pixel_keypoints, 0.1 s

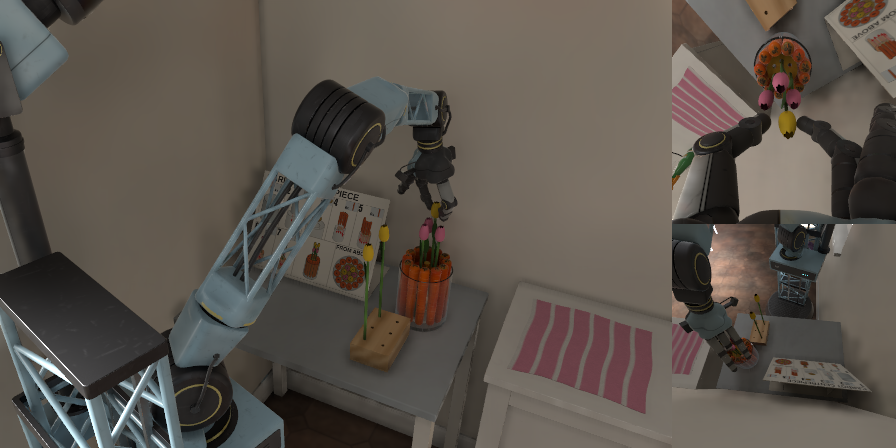R 254 -42 1491, 18 79 59, -44 -47 76, 34, tips 0 -30 176, 30 118 163, 0 28 178, -30 124 158. Base. Camera 1806, 2 -86 -51

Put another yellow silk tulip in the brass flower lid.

R595414500604480502594468498t500500500i500506494m500500499r500501499
